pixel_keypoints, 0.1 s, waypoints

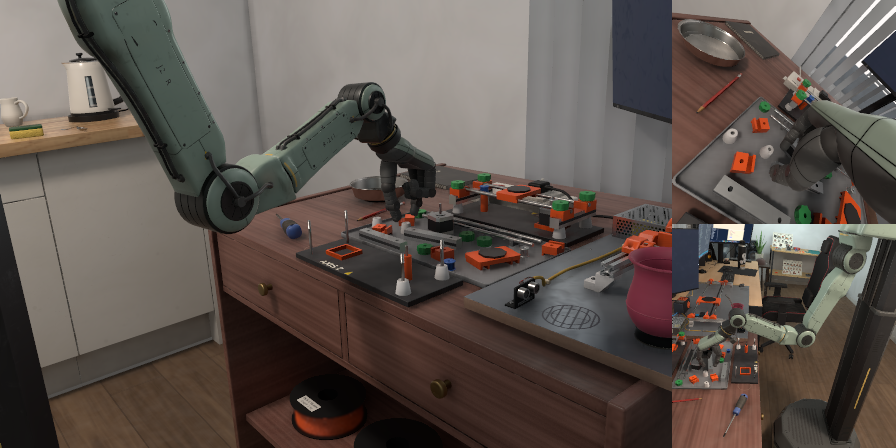R 143 -28 1251, 6 96 28, 78 -22 59, 16, tips 20 32 149, 21 81 150, 8 52 89, -13 48 80. Base. Camera 412, -6 -95 -30

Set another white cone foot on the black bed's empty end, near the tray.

R567391514562480513575473517t500501500i500499500m499500499r500500499 B500500501
